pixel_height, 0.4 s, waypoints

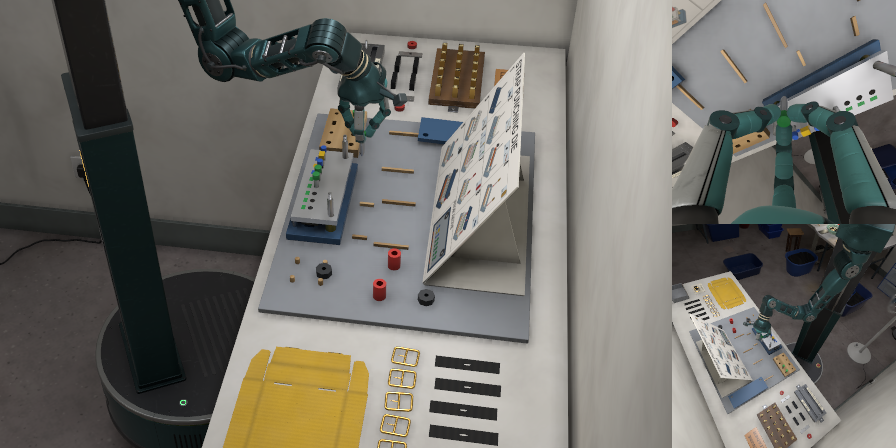R 34 1192 1562, 0 100 0, -94 0 -35, 10, tips 0 -13 152, 11 6 151, -11 7 151. Base. Camera 1358, -1 68 73, 100 2 0

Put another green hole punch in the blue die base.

R327150167500500500490t500510495i487493493m513493492 B500500500
